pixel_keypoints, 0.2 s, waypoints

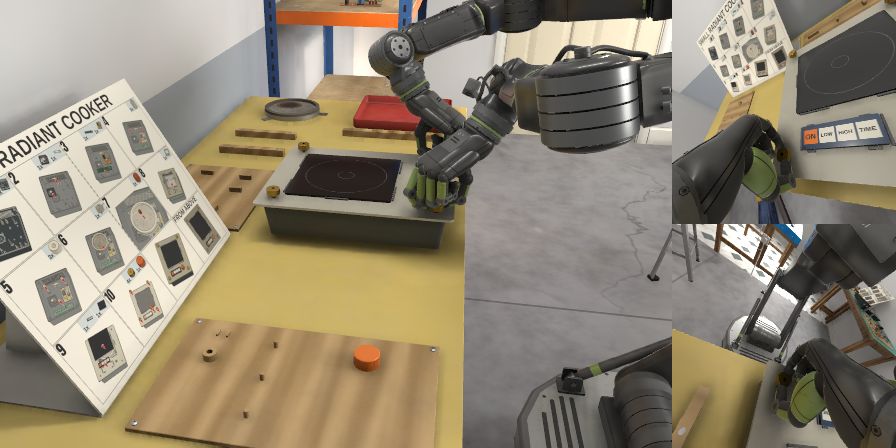R 199 -117 1148, 0 88 48, 92 19 -35, 9, tips 17 29 106, 18 62 108, 6 43 74, -10 40 66, -21 39 59. L 161 -21 968, 0 89 46, 96 -13 25, 8, tips 17 -31 107, 18 -65 108, 6 -44 74, -10 -40 66, -21 -39 60. Base. Camera 506, 0 -88 -47

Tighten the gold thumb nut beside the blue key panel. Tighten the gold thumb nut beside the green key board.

R609313500598405499609408501t501502500i501496499m500500497r500500497l501500497 L604373500605478499592480501t501499498i501505498m500500497r500500497l500500497 B501500500
